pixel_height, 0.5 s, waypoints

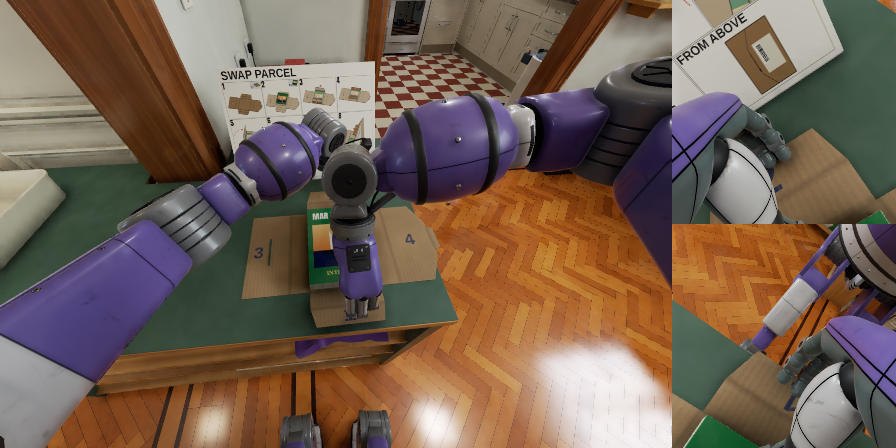R 46 401 171, -1 98 21, 14 21 -97, 56, tips 15 10 124, 21 83 125, 4 79 124, -12 84 122. L 11 446 451, 13 95 -27, 5 -28 -96, 59, tips 15 -10 124, 21 -83 125, 4 -86 126, -13 -84 122. Base. Camera 474, 0 79 61, 100 0 0

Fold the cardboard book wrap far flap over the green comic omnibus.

R363310047500500500502t500500500i500500500m500504501r500500500 L339196020497500500504t500500500i500500500m500492502r500500500 B500500500
